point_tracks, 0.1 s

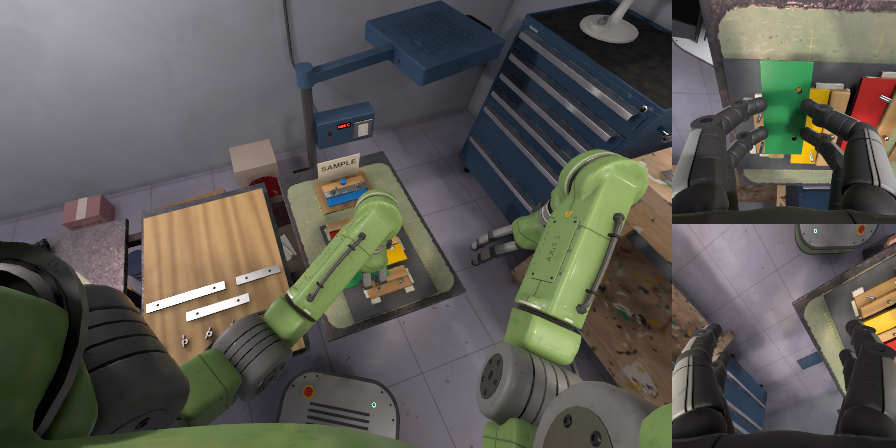R 374 74 637, 0 53 85, -99 -14 9, 126, tips 18 -74 147, 18 74 147, -18 74 147, -18 -74 147. L 71 116 745, -1 52 85, -33 -81 49, 34, tips 18 24 145, 18 -25 145, -18 -26 145, -18 27 146. Base. Camera 784, 0 -53 -85
0: (544.4, 228.8, 0.535)
1: (547.1, 263.2, 0.630)
2: (475.7, 252.7, 0.643)
3: (0.018, -0.074, 0.147)
4: (0.018, 0.074, 0.147)
5: (-0.018, 0.074, 0.147)
6: (-0.018, -0.074, 0.147)
10: (368.7, 247.9, 0.643)
11: (359.7, 260.2, 0.758)
12: (367.8, 279.4, 0.732)
13: (0.018, 0.024, 0.145)
14: (0.018, -0.025, 0.145)
15: (-0.018, -0.026, 0.145)
16: (-0.018, 0.027, 0.146)
base: (0.000, 0.000, 0.000)

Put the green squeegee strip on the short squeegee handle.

0: (544.4, 228.9, 0.535)
1: (547.1, 263.2, 0.630)
2: (475.7, 252.7, 0.643)
10: (392.1, 263.1, 0.631)
11: (380.9, 276.3, 0.742)
12: (387.5, 290.6, 0.723)
13: (0.018, 0.007, 0.139)
14: (0.018, 0.004, 0.133)
15: (-0.018, 0.004, 0.132)
16: (-0.018, -0.005, 0.133)
